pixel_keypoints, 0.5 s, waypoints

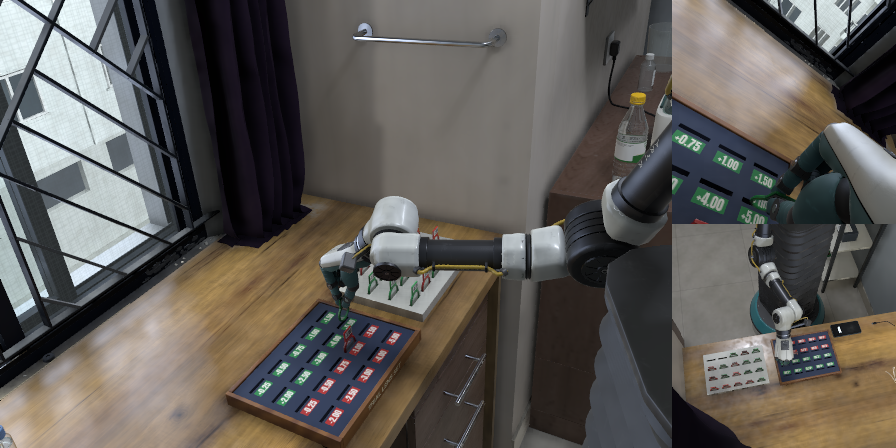R 10 140 1169, 4 85 53, -79 -30 53, 0, tips 15 37 124, 17 51 125, 6 44 67, -10 41 59, -22 41 54. Base. Camera 1531, -9 -86 -50

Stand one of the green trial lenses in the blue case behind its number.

R501536506508619504498611507t501508498i500498499m500500500r500500501l500500500 B500500500
